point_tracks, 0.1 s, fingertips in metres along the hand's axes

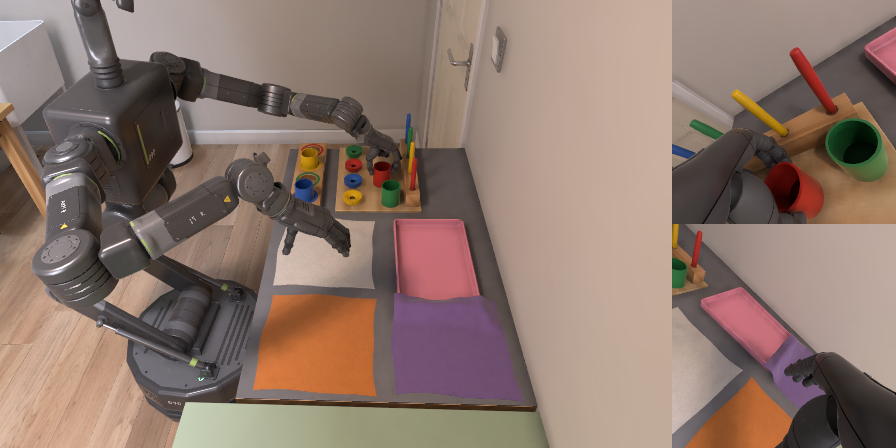R -43 47 967, 4 74 67, 99 -10 6, 96, tips 15 -12 123, 21 106 124, 4 106 125, -13 107 122, -28 104 102. L 141 -163 1415, 3 74 67, -98 16 -13, 46, tips 15 -14 124, 24 -75 125, 6 -75 125, -10 -40 58, -21 -41 53. Base. Camera 891, -4 -74 -67
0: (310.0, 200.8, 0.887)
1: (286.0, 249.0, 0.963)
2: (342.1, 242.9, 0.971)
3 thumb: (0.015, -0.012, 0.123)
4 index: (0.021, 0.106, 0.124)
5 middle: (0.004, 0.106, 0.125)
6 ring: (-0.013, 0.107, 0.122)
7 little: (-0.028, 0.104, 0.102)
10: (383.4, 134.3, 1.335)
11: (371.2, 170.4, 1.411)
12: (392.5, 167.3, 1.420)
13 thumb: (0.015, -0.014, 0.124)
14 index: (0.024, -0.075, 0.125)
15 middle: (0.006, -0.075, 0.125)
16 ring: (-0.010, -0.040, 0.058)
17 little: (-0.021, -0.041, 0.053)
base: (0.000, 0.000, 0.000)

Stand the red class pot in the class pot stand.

0: (309.9, 200.8, 0.887)
1: (285.9, 249.0, 0.963)
2: (342.0, 242.9, 0.971)
10: (383.5, 127.0, 1.320)
11: (373.6, 163.6, 1.397)
12: (390.3, 161.1, 1.403)
13 thumb: (0.016, -0.036, 0.120)
14 index: (0.022, -0.063, 0.123)
15 middle: (0.006, -0.064, 0.122)
16 ring: (-0.010, -0.041, 0.057)
17 little: (-0.021, -0.041, 0.052)
